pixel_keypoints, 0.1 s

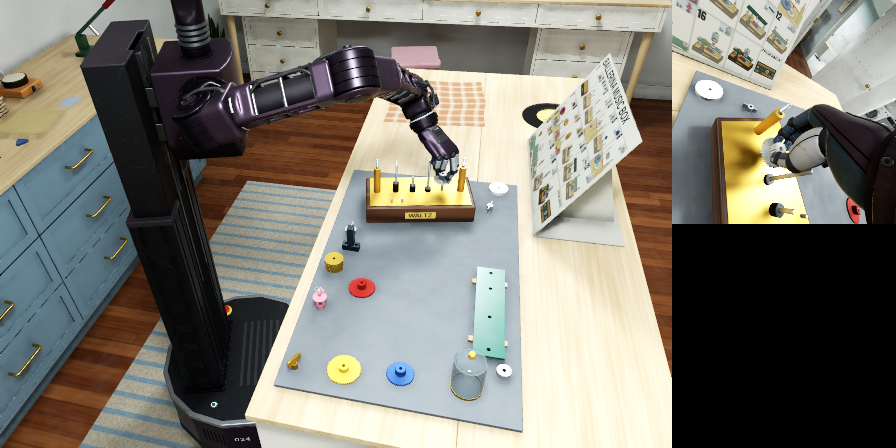R 246 -118 1252, 4 77 64, 68 44 -58, 9, tips 13 29 105, 20 51 105, 5 51 106, -8 36 47, -18 35 43. Base. Camera 1704, -5 -77 -64

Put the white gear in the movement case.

R609354500601420498608425502t501515495i498492497m500492496r500500500l500500500 B500500500
